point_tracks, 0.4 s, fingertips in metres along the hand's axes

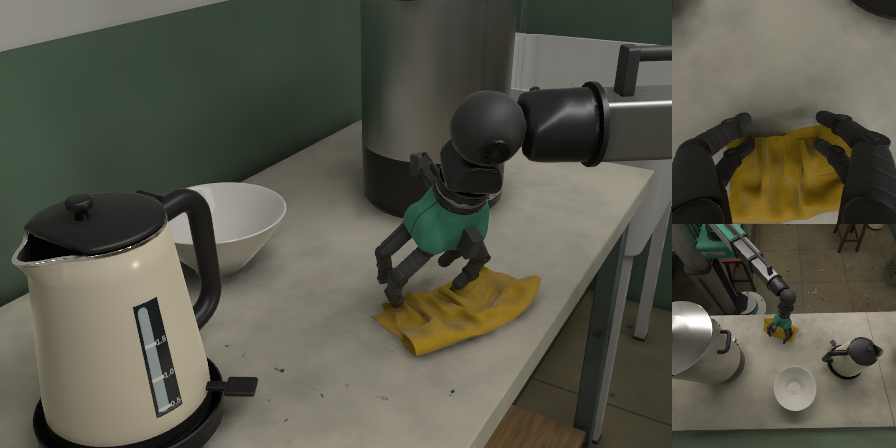R 107 67 881, -17 65 74, 90 -20 38, 72, tips 18 -44 147, 18 44 146, -18 44 147, -18 -44 147. Camera 479, -3 -90 -44
0: (449.7, 212.6, 0.792)
1: (389.5, 285.7, 0.863)
2: (452.8, 268.4, 0.898)
3 thumb: (0.018, -0.044, 0.147)
4 index: (0.018, 0.044, 0.146)
5 middle: (-0.018, 0.044, 0.147)
6 ring: (-0.018, -0.044, 0.147)

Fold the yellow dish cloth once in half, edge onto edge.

0: (447.3, 212.7, 0.797)
1: (389.3, 288.9, 0.865)
2: (452.8, 271.5, 0.901)
